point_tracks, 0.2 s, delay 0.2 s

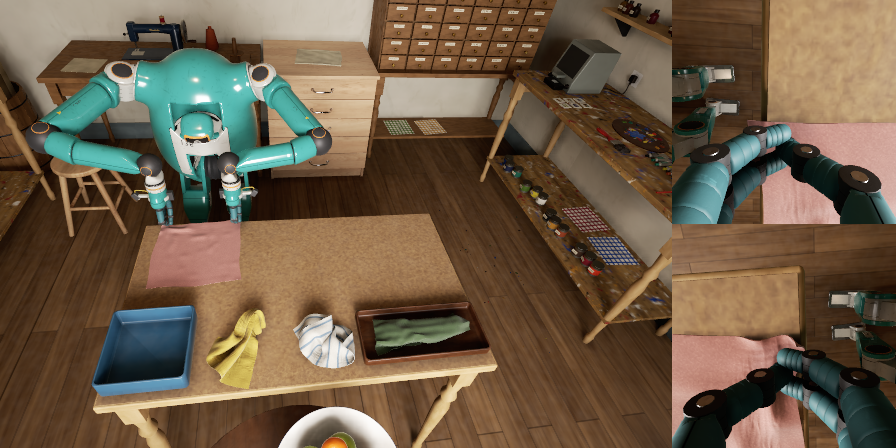R -583 -6 1360, -6 74 67, -12 -67 73, 0, tips 0 -2 142, 12 3 145, -12 3 144. L -353 -16 1395, -8 74 66, 14 67 -73, 0, tips 0 2 144, 12 -3 145, -12 -3 146. Base. Camera 1000, 7 -72 -69
0: (157.4, 193.8, 1.280)
1: (165.2, 223.3, 1.353)
2: (166.3, 219.4, 1.367)
3: (0.000, -0.002, 0.142)
4: (0.012, 0.003, 0.145)
5: (-0.012, 0.003, 0.144)
10: (231.6, 191.4, 1.315)
11: (234.7, 220.4, 1.387)
12: (235.0, 216.7, 1.402)
13: (0.000, 0.002, 0.144)
14: (0.012, -0.003, 0.145)
15: (-0.012, -0.003, 0.146)
base: (0.000, 0.000, 0.000)

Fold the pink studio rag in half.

0: (157.8, 192.9, 1.280)
1: (164.6, 224.2, 1.346)
2: (166.5, 217.7, 1.371)
3: (0.000, -0.018, 0.146)
4: (0.012, 0.017, 0.147)
5: (-0.012, 0.017, 0.147)
10: (231.0, 190.2, 1.318)
11: (234.0, 220.7, 1.383)
12: (234.5, 215.0, 1.407)
13: (0.000, 0.017, 0.145)
14: (0.012, -0.016, 0.146)
15: (-0.012, -0.016, 0.147)
